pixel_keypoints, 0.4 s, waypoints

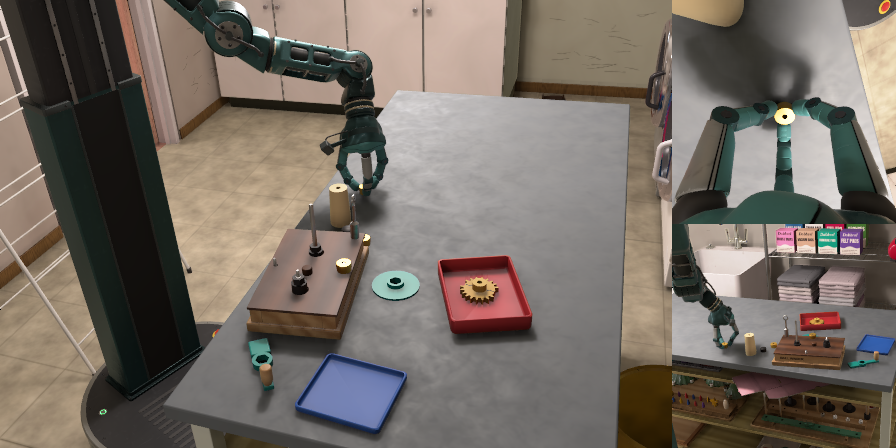R 62 -82 1515, 7 85 52, -13 -51 85, 21, tips 0 -18 151, 17 10 152, -16 10 152. Base. Camera 747, -7 -85 -52

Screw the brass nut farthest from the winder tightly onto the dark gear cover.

R509331484514415489511407480t500507497i489494495m510494495
